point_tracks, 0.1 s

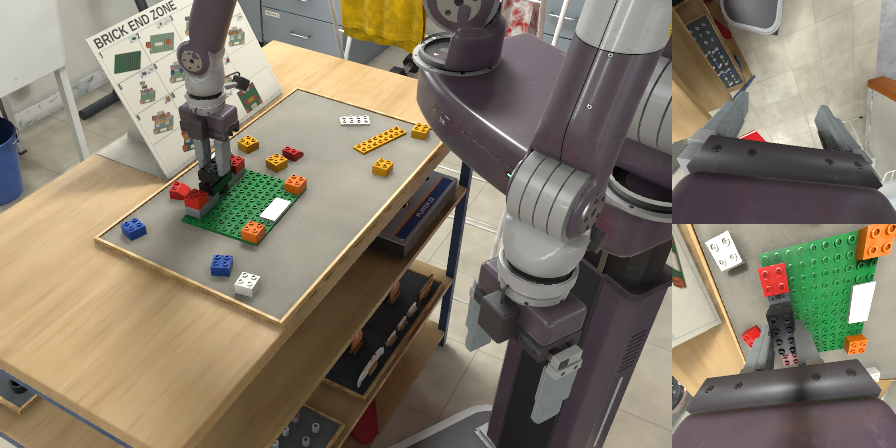R -226 -111 1338, 0 79 62, 90 27 -34, 30. L 178 150 733, -1 78 62, 49 55 -68, 94. Base. Camera 832, 1 -78 -62
0: (206.6, 106.2, 1.263)
1: (202.1, 160.2, 1.346)
2: (225.0, 166.7, 1.329)
10: (531.6, 284.2, 0.658)
11: (549.0, 410.5, 0.694)
12: (475.4, 333.4, 0.772)
base: (0.000, 0.000, 0.000)

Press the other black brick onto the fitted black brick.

0: (205.8, 109.1, 1.265)
1: (203.4, 163.4, 1.346)
2: (222.1, 168.8, 1.332)
10: (531.7, 284.4, 0.658)
11: (548.9, 410.8, 0.694)
12: (475.4, 333.6, 0.771)
